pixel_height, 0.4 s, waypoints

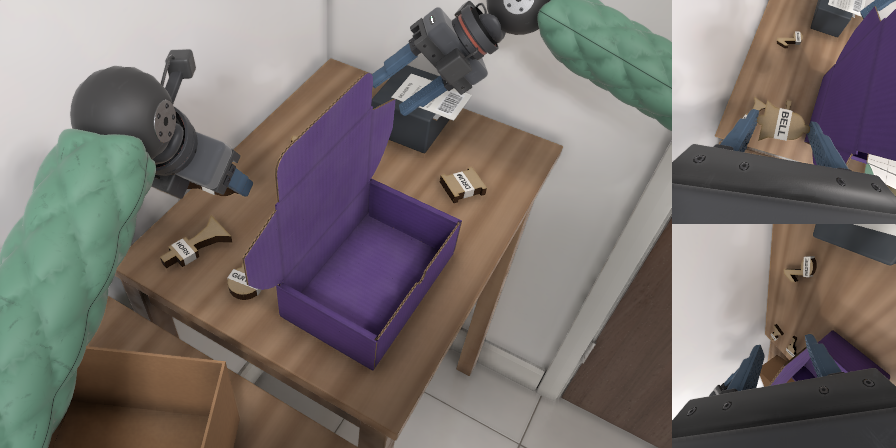R 87 580 741, -74 66 -7, 66 75 2, 58. L -140 552 547, 22 84 49, 90 3 -44, 69. Base. Camera 764, 1 76 65, 100 -1 0

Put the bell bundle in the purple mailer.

R361100124560438476500 L246211247493468487490 B500500500
